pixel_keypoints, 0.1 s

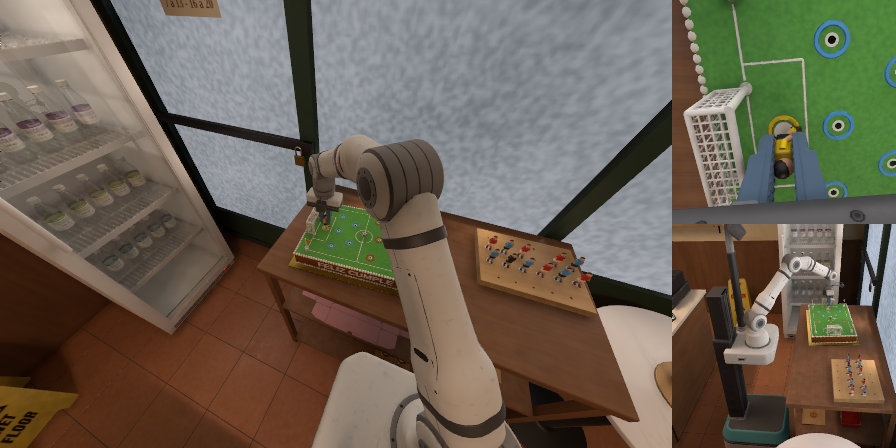R -37 -13 809, 0 69 72, 96 21 -20, 12. Base. Camera 679, 0 -69 -72

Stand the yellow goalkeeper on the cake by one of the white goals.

R488454500484492502494494499
